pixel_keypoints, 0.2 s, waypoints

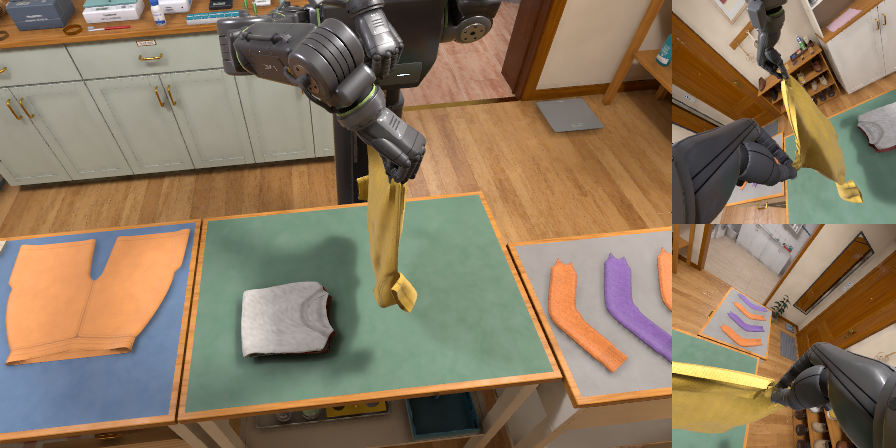R 90 -68 638, 4 64 77, 94 24 -24, 0, tips 12 33 105, 14 45 106, 6 38 53, -9 36 47, -18 35 43. L 67 -254 792, 4 64 76, -45 -67 59, 0, tips 12 -33 105, 14 -45 106, 5 -38 53, -9 -36 47, -18 -35 43. Base. Camera 1695, -4 -64 -77

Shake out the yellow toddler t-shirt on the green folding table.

R567325500t502523491i504479490m500499501r500499500l500500500 L538190500t503478491i504522490m500500500r500501500l500500500 B500500500
